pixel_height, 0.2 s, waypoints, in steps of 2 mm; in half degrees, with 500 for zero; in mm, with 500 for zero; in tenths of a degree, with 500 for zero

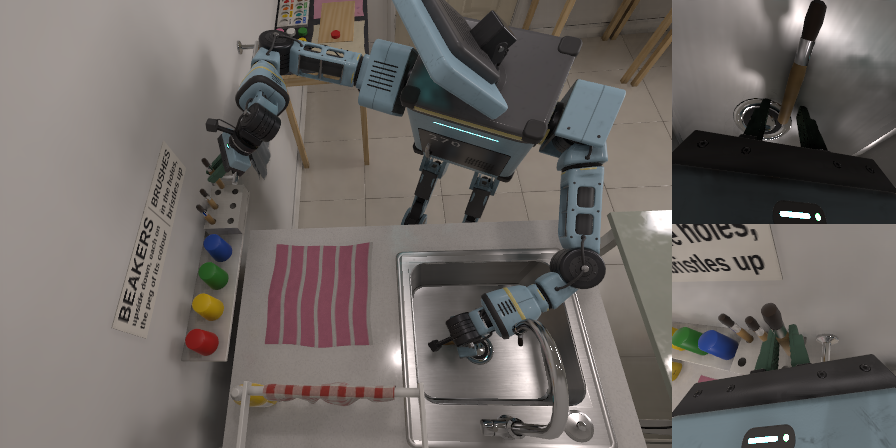R -414 786 557, -78 57 -27, -32 1 95, 15. L 253 1220 194, 18 98 2, -10 0 99, 38. Base. Camera 1975, -10 89 45, 99 11 0

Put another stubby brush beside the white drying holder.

R207176593500500500498 L462340378500500500500 B500500500
